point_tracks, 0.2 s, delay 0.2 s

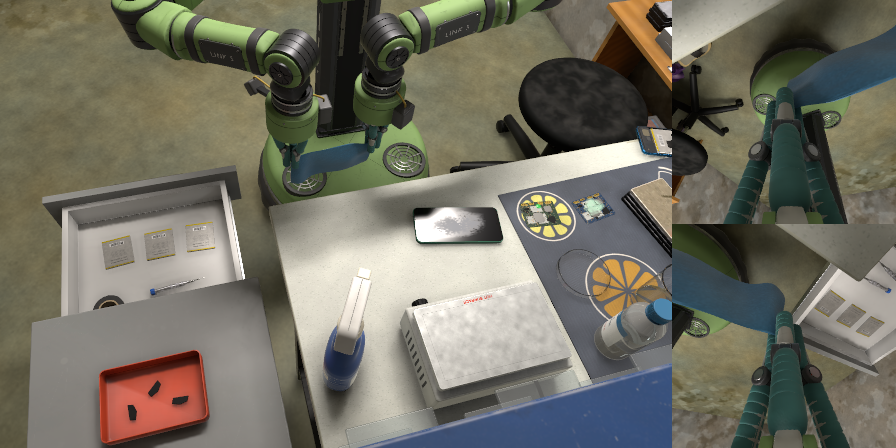R -79 -114 930, -8 52 85, -22 83 -52, 4. L 67 -148 960, -4 52 86, -95 24 -18, 4. Camera 1051, 5 -51 -86
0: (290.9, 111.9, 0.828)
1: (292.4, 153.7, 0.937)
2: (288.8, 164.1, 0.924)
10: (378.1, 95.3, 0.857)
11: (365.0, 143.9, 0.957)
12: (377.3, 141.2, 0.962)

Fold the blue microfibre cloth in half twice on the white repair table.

0: (293.3, 128.6, 0.847)
1: (294.7, 167.1, 0.956)
2: (291.2, 178.3, 0.943)
10: (378.1, 111.1, 0.877)
11: (366.2, 156.6, 0.978)
12: (376.3, 154.2, 0.982)
